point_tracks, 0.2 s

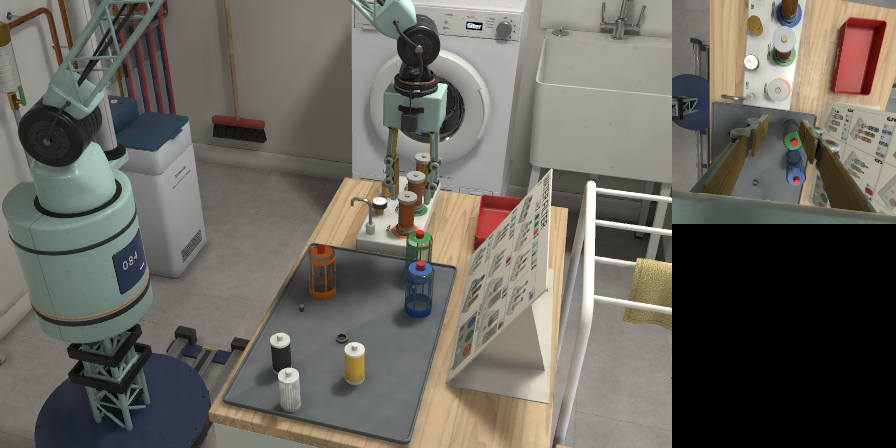R 167 -76 1621, 2 84 54, 96 14 -26, 62. Base. Camera 1035, -2 -83 -55
0: (412.6, 139.8, 1.557)
1: (392.5, 186.3, 1.632)
2: (428.8, 191.2, 1.611)
base: (0.000, 0.000, 0.000)

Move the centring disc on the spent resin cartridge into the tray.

0: (410.4, 131.4, 1.596)
1: (390.6, 176.5, 1.673)
2: (426.0, 181.4, 1.652)
